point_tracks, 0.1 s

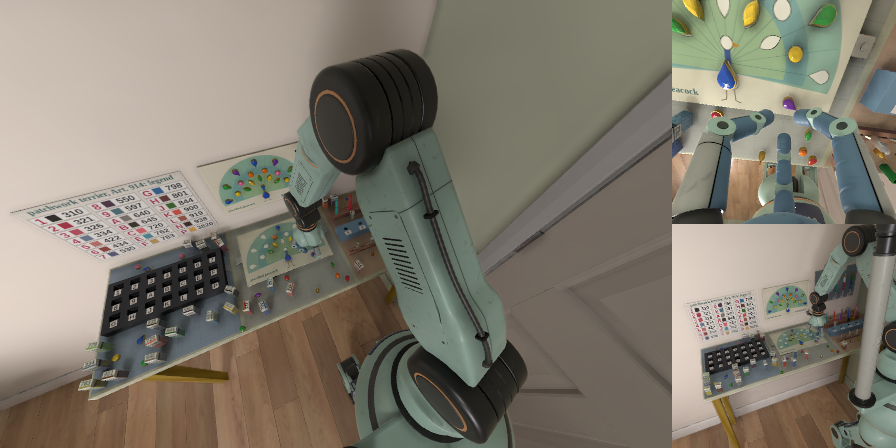R -83 88 763, 0 59 81, 100 -3 3, 27, tips 0 -22 146, 18 11 147, -18 11 147. Base. Camera 1532, 0 -59 -81
0: (307.2, 229.0, 0.666)
1: (303.8, 249.1, 0.762)
2: (317.5, 248.7, 0.764)
3: (0.000, -0.022, 0.146)
4: (0.018, 0.011, 0.147)
5: (-0.018, 0.011, 0.147)
base: (0.000, 0.000, 0.000)

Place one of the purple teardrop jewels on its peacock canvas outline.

0: (307.3, 228.4, 0.667)
1: (304.0, 250.5, 0.759)
2: (317.3, 246.3, 0.769)
4: (0.019, 0.011, 0.147)
